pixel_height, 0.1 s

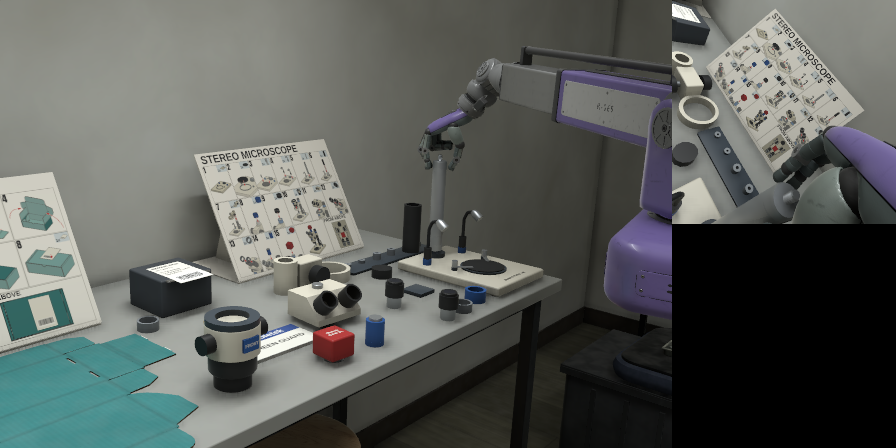R 249 284 1723, 2 100 0, -94 1 34, 38, tips 15 21 122, 24 74 123, 7 74 122, -8 32 78, -18 32 70. Base. Camera 530, 1 24 97, 100 -3 0

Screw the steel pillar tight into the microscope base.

R439163246499462502492t500504500i500496500m500496500r500500499l500500501 B500500500
